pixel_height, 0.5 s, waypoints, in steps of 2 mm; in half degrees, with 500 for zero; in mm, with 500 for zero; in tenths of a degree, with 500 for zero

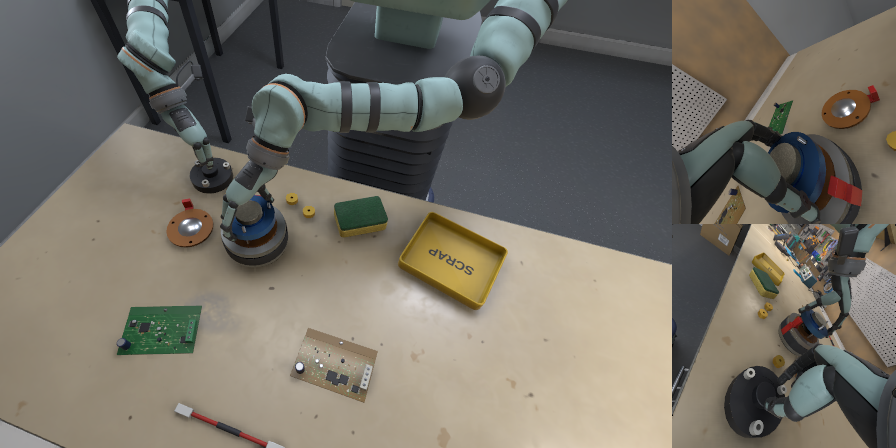R -259 548 536, 0 100 0, 58 0 -81, 12, tips 12 22 105, 13 56 105, 5 37 63. L -142 519 375, -1 100 -1, 62 1 78, 81, tips 12 9 104, 18 -88 104, 3 -87 105. Base. Camera 1353, 1 82 57, 100 -2 0

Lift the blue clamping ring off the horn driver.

R204159403500500500499t500500500i499500500m500500501 L246207428500500500489t501465502i499521504m500512501 B500500500
